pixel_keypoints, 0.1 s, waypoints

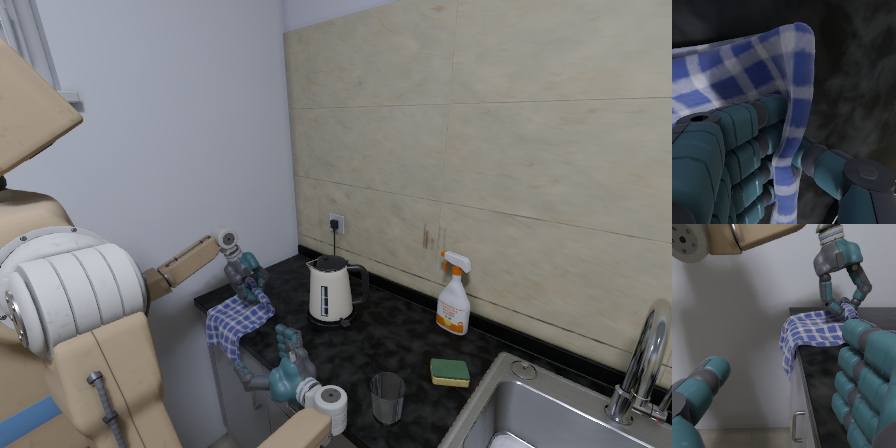R -196 359 881, -70 -16 70, 71 -25 65, 109, tips 0 -69 181, 43 66 184, 14 66 184, -14 66 184, -43 66 184. L -305 260 1238, 30 81 51, 75 -53 40, 0, tips 0 14 177, 43 -8 183, 14 -8 183, -14 -8 183, -43 -7 183. Camera 1515, -3 -94 -34

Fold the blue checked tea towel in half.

R454726500405714497448676503t500499500i500500500m500500500r500500500l500500500 L413561517429592517425597517t500483492i500510496m500509496r500509496l500510496
